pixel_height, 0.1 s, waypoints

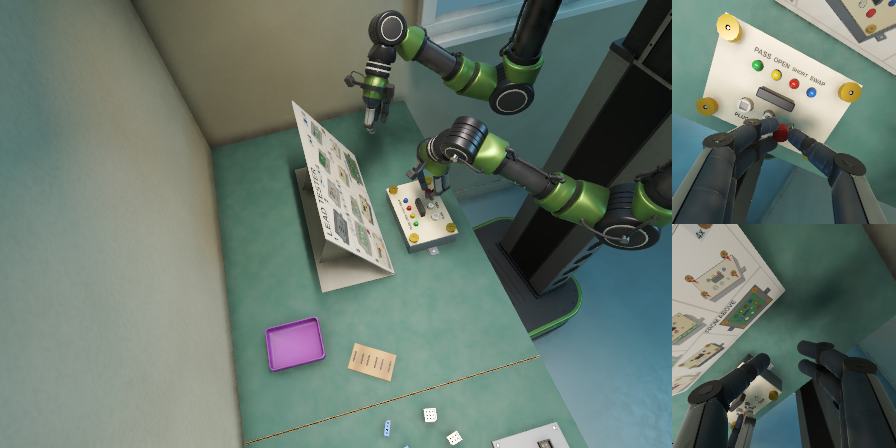R 39 748 771, 0 100 0, 42 0 91, 29, tips 0 -24 145, 12 23 146, -12 23 147. L 165 827 601, -1 100 -5, -58 3 82, 9, tips 0 12 145, 12 -14 147, -12 -14 146. Base. Camera 926, -8 85 52, 100 9 0

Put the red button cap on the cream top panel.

R375122177500500500499t500500500i500500501m500500500 L426187086501498500491t500496499i500503499m500502499 B500500500
